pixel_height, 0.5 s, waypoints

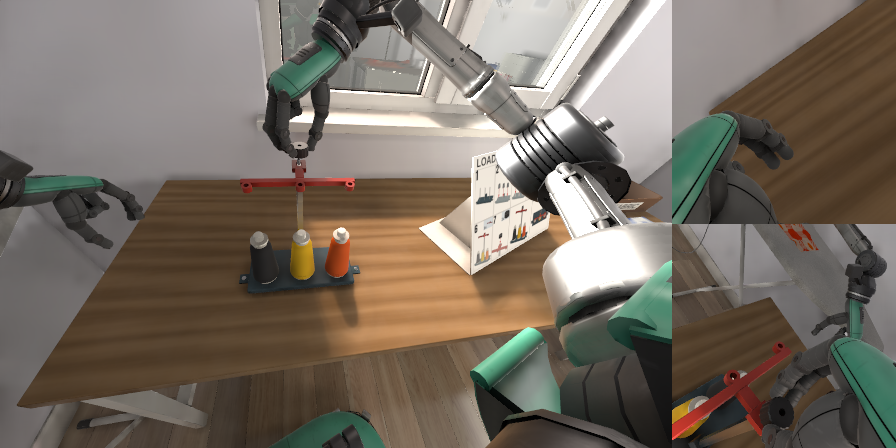R -43 167 353, -1 100 1, -83 0 -56, 21, tips 15 29 124, 23 65 125, 6 66 125, -10 43 56, -22 42 51. L -376 332 298, 22 98 -1, -3 0 -100, 58, tips 15 -10 125, 24 -83 126, 6 -83 126, -10 -40 66, -22 -40 59. Base. Head -28 34. Camera 475, 6 69 72, 100 -9 0

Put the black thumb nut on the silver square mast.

R300147304500500500486t501513497i500496498m500492497r500500500l501499500 L120225144500499500501t500501500i500500500m500500500r500500500l500500500 B500501501
